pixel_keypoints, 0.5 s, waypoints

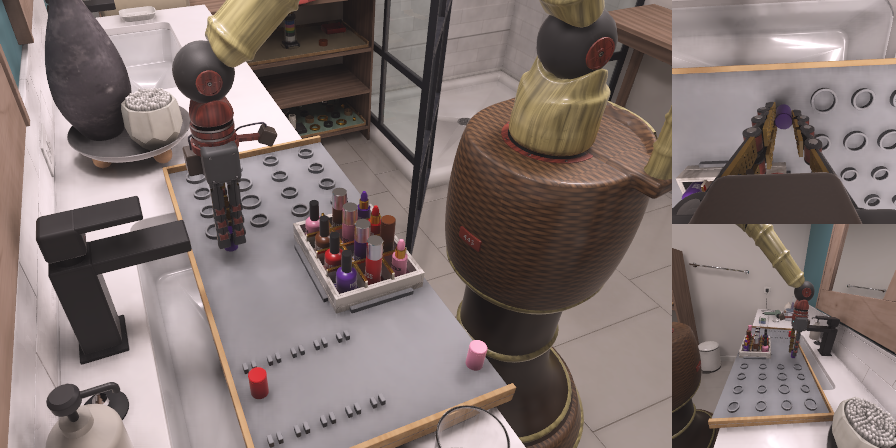R -180 10 914, 0 78 63, -38 -58 72, 22. Base. Camera 648, 0 -78 -63

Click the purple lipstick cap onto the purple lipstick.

R428335455437443462432428456 B500500500
